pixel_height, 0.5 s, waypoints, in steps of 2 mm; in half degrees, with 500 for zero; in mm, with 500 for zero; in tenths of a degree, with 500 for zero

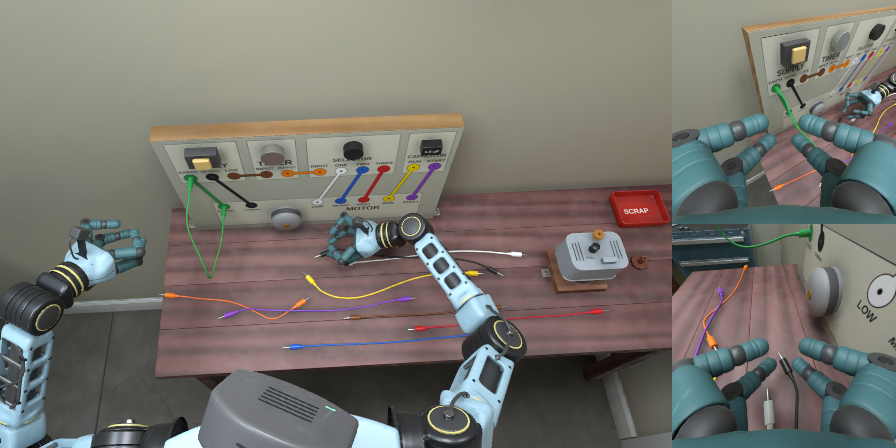R -16 1128 528, -89 46 6, 7 1 100, 25, tips 19 -21 109, 19 21 110, -19 17 131, -19 -16 131. L -380 857 427, 41 42 81, 89 0 -45, 25, tips 19 20 109, 19 -21 109, -19 -17 131, -19 17 131. Base. Camera 1996, 0 89 46, 100 0 0

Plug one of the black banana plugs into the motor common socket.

R323244427501485504501t500500500i500500500m500500500r500500500 L131231570500500500499t500499499i500500500r500501500 B500500500
